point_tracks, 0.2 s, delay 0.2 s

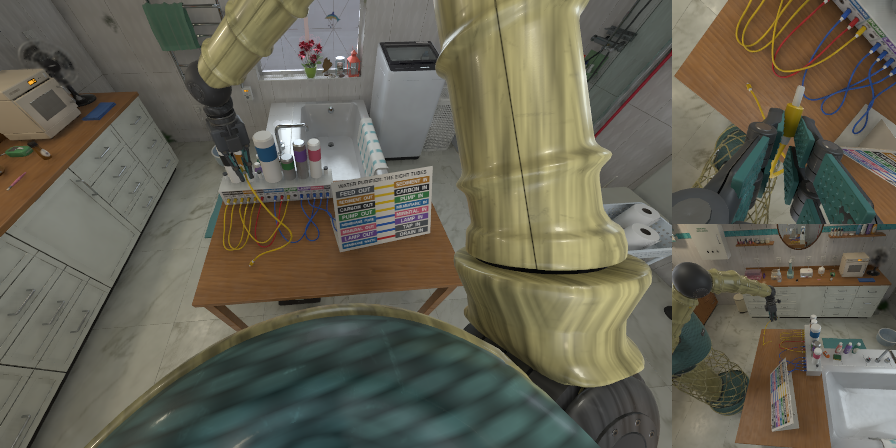R -267 -154 675, 0 61 79, 86 -40 31, 12. Base. Head -18 52. Camera 1662, 0 -62 -79
0: (227.4, 131.5, 0.580)
1: (237.1, 171.6, 0.670)
2: (248.1, 167.8, 0.680)
base: (0.000, 0.000, 0.000)
head: (-0.312, 0.908)

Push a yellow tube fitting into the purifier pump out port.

0: (250.6, 149.1, 0.683)
1: (258.1, 180.9, 0.775)
2: (264.0, 179.3, 0.780)
